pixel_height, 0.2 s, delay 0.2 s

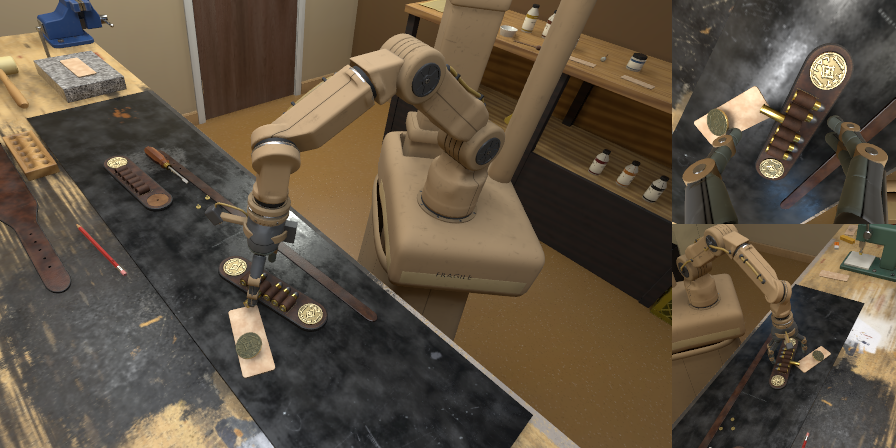R -67 522 440, -9 99 -8, 9 9 99, 86, tips 0 -51 122, 10 50 123, -10 50 123. Camera 583, 7 67 74, 99 -11 0

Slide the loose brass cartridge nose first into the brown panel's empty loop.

R260276056500533493502t500499500i500501500m500501500
